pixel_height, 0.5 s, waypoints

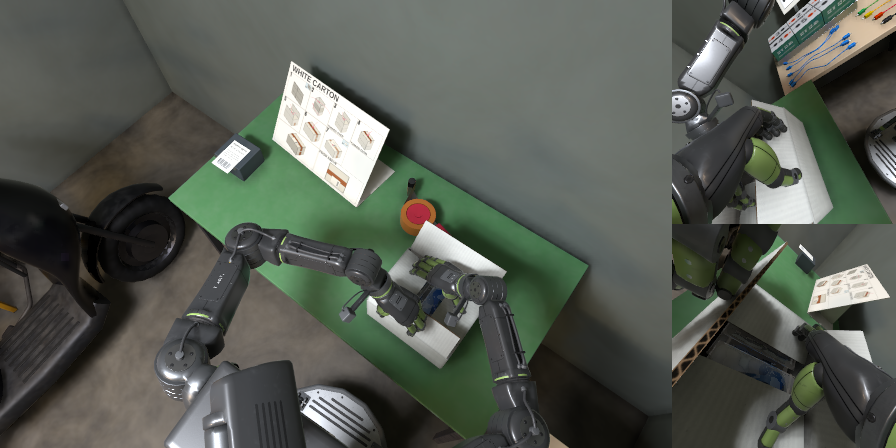R 192 1194 402, 1 100 1, -71 0 71, 96, tips 15 -37 105, 21 130 107, 4 129 109, -13 131 105, -30 124 84. L 73 1104 297, -3 100 1, -85 -3 52, 63, tips 15 -8 124, 21 -86 126, 4 -86 125, -12 -87 121, -26 -88 109. Base. Camera 1311, -6 89 46, 100 7 0

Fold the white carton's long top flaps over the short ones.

R436292117499500500500t500501500i500500500m500499501r500500500l500501498 L404312174500499499501t500500500i500500500m500500500r500500500l496499500 B500500500
